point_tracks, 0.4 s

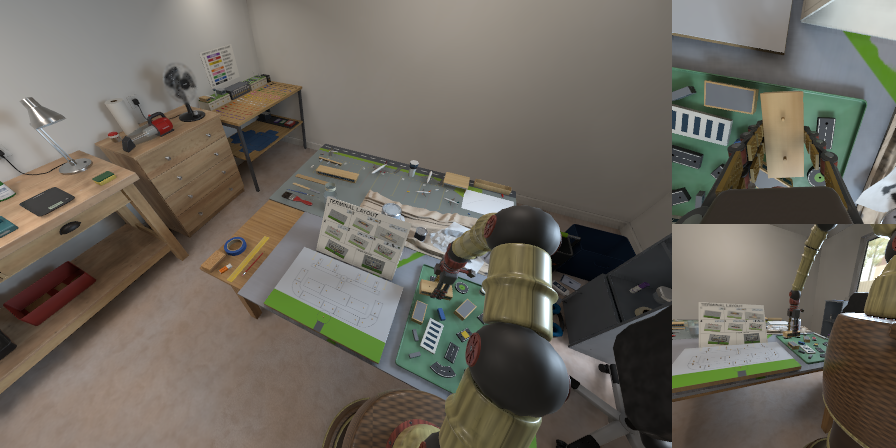R 440 283 1044, 1 68 74, 25 -72 65, 55. Base. Camera 1052, 0 -68 -73
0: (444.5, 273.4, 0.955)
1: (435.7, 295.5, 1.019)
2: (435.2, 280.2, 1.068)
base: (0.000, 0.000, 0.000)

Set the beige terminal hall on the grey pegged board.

0: (435.4, 275.0, 0.949)
1: (427.0, 296.3, 1.015)
2: (427.2, 282.7, 1.059)
